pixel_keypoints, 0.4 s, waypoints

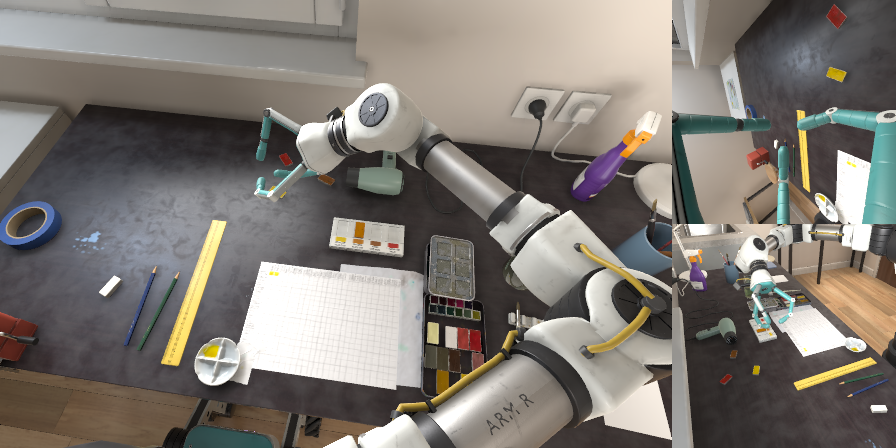R -151 -96 670, -77 19 61, 40 89 23, 39, tips 0 -26 167, 23 13 167, -23 13 167. Base. Camera 675, 1 -52 -85

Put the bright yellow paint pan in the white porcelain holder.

R446384579422421613439447593t500501499i501499500m499500500 B500500500
